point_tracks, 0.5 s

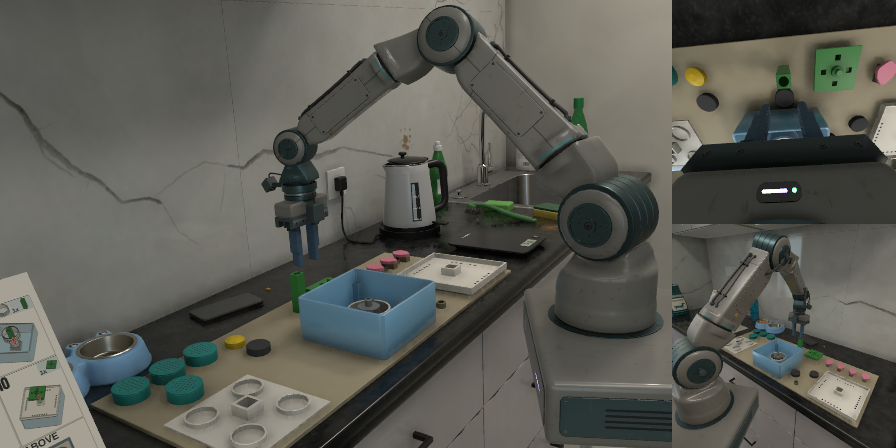R -60 66 1269, 8 97 24, 59 -24 77, 38. Base. Camera 506, -7 -97 -25
0: (299.6, 197.6, 1.240)
1: (295.9, 259.9, 1.247)
2: (313.9, 251.9, 1.291)
base: (0.000, 0.000, 0.000)

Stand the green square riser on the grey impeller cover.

0: (289.3, 202.0, 1.263)
1: (285.6, 263.1, 1.270)
2: (303.6, 255.2, 1.314)
